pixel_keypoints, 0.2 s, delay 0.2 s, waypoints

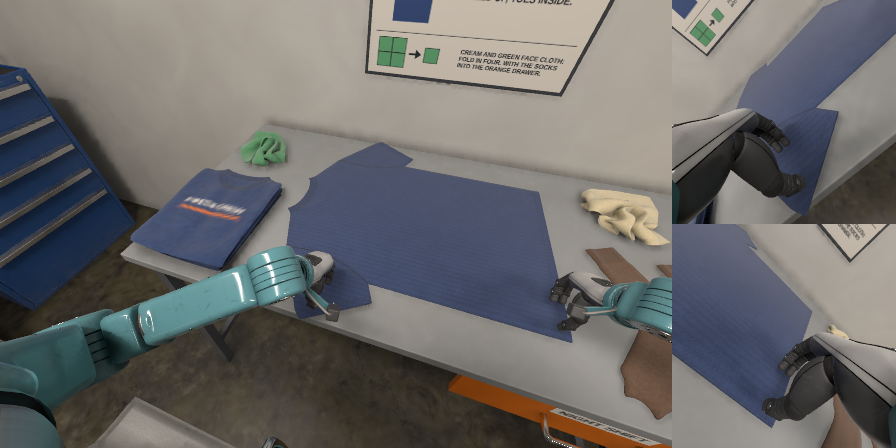R 447 173 571, 0 70 71, 34 -67 66, 48, tips 15 15 124, 21 78 125, 4 78 125. L -33 141 603, 0 70 72, -34 67 -66, 47, tips 15 -15 124, 21 -78 125, 4 -78 125. Base. Head 20 46. Camera 1393, 0 -70 -72

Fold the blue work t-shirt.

R761579506725650509719610501t500500500i500500500m500500500 L481548506476622501490579508t500500500i500500500m500501500 B500500500 E501500
